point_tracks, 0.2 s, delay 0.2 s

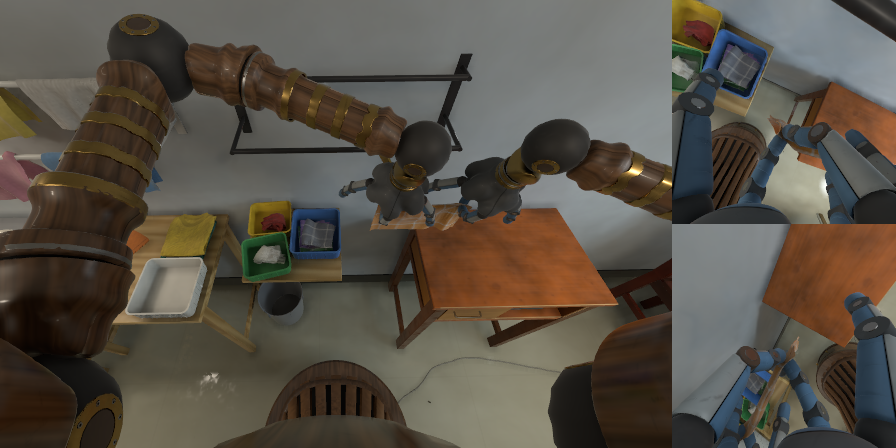R 329 -49 676, -1 24 97, -32 92 -23, 0, tips 0 -10 178, 115 0 177, 1 9 177, -116 0 177. L 128 -43 671, -1 25 97, 33 -91 24, 0, tips 0 10 178, 116 0 177, -1 -9 177, -116 0 177. Base. Head 0 55. Camera 858, 0 -58 -82
0: (490.2, 186.5, 0.559)
1: (463.8, 200.6, 0.678)
2: (462.1, 207.6, 0.673)
3: (0.000, -0.010, 0.178)
4: (0.115, 0.000, 0.177)
5: (0.001, 0.009, 0.177)
6: (-0.116, 0.000, 0.177)
10: (396.1, 188.7, 0.555)
11: (386.1, 202.8, 0.673)
12: (383.9, 209.8, 0.669)
13: (0.000, 0.010, 0.178)
14: (0.116, 0.000, 0.177)
15: (-0.001, -0.009, 0.177)
16: (-0.116, 0.000, 0.177)
base: (0.000, 0.000, 0.000)
head: (-0.002, 0.951)

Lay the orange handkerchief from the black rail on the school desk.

0: (504.4, 204.2, 0.607)
1: (477.3, 213.4, 0.726)
2: (475.8, 220.1, 0.722)
3: (0.000, -0.003, 0.174)
5: (0.000, 0.001, 0.172)
6: (-0.115, 0.000, 0.177)
10: (417.2, 206.5, 0.602)
11: (404.7, 215.5, 0.721)
12: (402.7, 222.1, 0.717)
13: (0.000, 0.002, 0.174)
15: (0.000, 0.001, 0.171)
